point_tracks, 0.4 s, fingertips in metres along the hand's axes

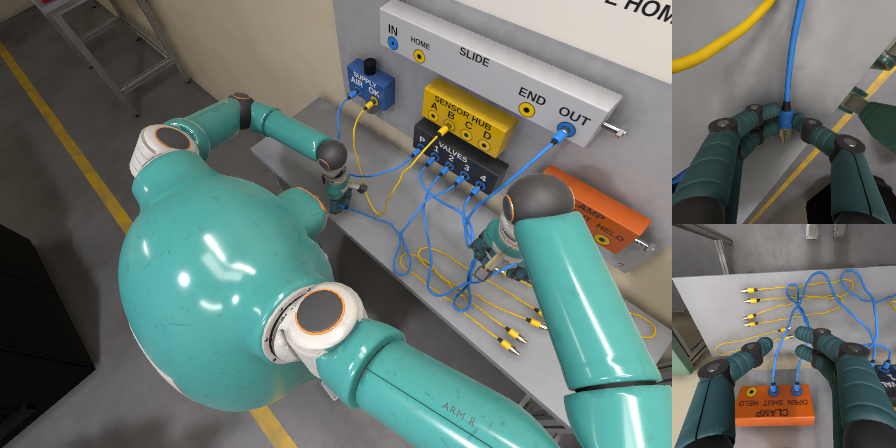R 292 72 635, 22 41 88, -68 -58 44, 24, tips 0 -21 145, 12 20 146, -12 20 146. L 16 -59 1071, 10 45 88, -38 84 -39, 10, tips 0 16 145, 12 -12 146, -12 -12 146. Base. Camera 1675, -13 -49 -86
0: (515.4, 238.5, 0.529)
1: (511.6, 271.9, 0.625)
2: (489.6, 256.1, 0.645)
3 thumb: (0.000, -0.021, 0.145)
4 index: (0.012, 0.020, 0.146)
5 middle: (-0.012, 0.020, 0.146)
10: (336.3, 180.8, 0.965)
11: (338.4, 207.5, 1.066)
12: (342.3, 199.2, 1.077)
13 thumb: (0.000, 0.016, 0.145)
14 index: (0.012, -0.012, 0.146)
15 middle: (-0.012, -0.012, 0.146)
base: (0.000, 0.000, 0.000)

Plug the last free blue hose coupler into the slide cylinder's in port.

0: (515.6, 238.1, 0.529)
1: (511.9, 271.5, 0.625)
2: (489.8, 255.7, 0.645)
10: (336.0, 179.7, 0.963)
11: (338.8, 204.8, 1.066)
12: (341.3, 199.2, 1.073)
13 thumb: (0.000, -0.002, 0.137)
14 index: (0.012, 0.001, 0.140)
15 middle: (-0.012, 0.001, 0.141)
